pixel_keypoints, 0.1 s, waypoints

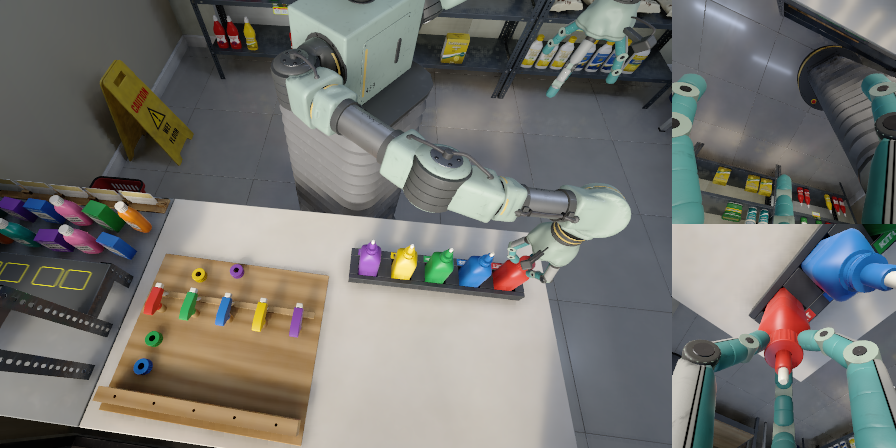R 445 90 766, 1 48 88, -8 -87 48, 30, tips 0 -23 146, 20 11 146, -20 11 146. L 500 -325 701, 1 48 88, -69 64 -34, 142, tips 0 82 147, 71 -41 147, -71 -41 147. Base. Camera 879, -1 -48 -88

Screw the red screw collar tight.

R718522499694573497684539502t500497500i503502500m497502500 L773184500714300500748246500
